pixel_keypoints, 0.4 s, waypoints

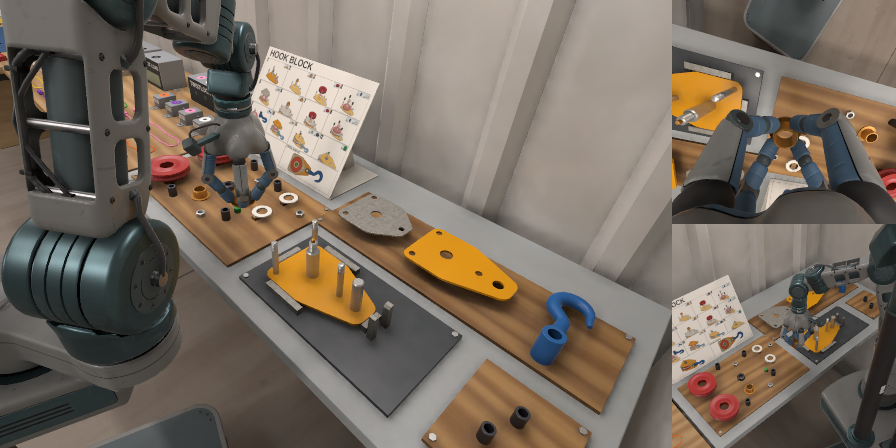R -177 -58 740, -6 79 61, -24 -60 76, 27, tips 0 -21 157, 23 0 157, 0 25 157, -23 0 157. Base. Camera 540, 5 -80 -60

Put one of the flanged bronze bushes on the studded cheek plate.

R478411404480510420474494406t500510495i486500494m500484493r514500494 B500500500
